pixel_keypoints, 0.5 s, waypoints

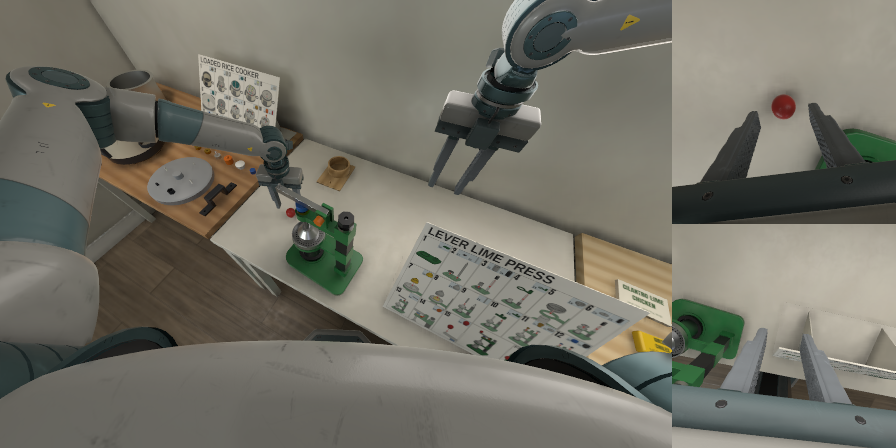R 230 -85 468, 0 53 85, 92 34 -21, 42. L -167 -67 793, 0 53 85, 99 10 -6, 61. Base. Camera 702, 0 -53 -85

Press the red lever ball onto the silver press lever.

R639363500 L447444530 B500500500
